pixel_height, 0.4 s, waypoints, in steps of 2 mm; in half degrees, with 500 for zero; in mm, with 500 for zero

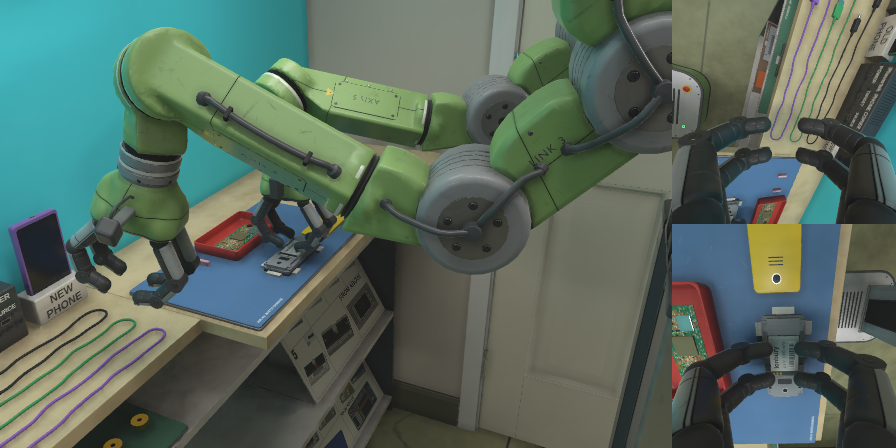R -77 449 860, 0 100 0, 90 0 -43, 20, tips 18 -18 131, 18 18 131, -18 18 130, -18 -18 130. L -241 348 569, -32 95 7, -94 -32 14, 25, tips 18 21 131, 18 -21 131, -18 -20 131, -18 21 131. Camera 1325, -1 43 90, 100 2 0

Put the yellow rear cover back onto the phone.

R298220456501500512507t500495500i500505500m500506500r500494500 L127288488i500500500m500500500r500500500
